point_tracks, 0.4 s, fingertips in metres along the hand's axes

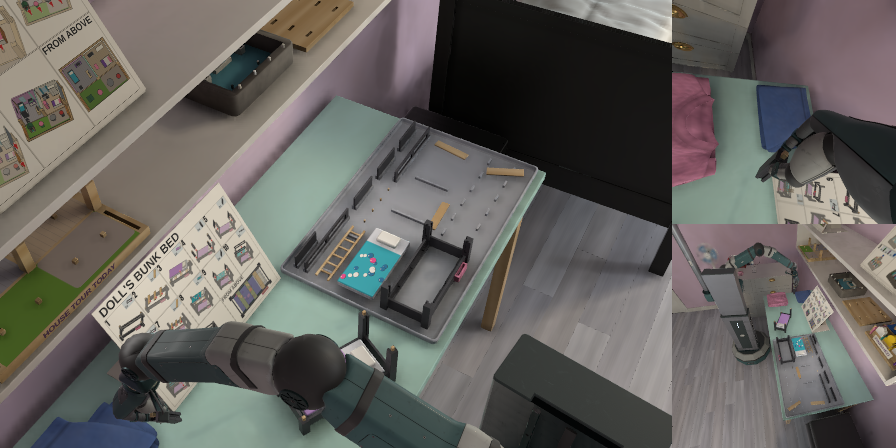R -333 355 1426, 39 44 81, -91 33 26, 4, tips 16 34 124, 16 61 126, 7 45 63. Base. Camera 1508, -1 -66 -75
0: (116.6, 397.2, 1.329)
1: (161.9, 411.8, 1.423)
2: (151.0, 415.3, 1.429)
3 thumb: (0.016, 0.034, 0.124)
4 index: (0.016, 0.061, 0.126)
5 middle: (0.007, 0.045, 0.063)
base: (0.000, 0.000, 0.000)

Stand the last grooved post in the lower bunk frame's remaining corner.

0: (133.7, 402.7, 1.336)
1: (180.2, 407.8, 1.434)
2: (172.2, 413.5, 1.438)
3 thumb: (0.017, 0.049, 0.119)
4 index: (0.018, 0.045, 0.120)
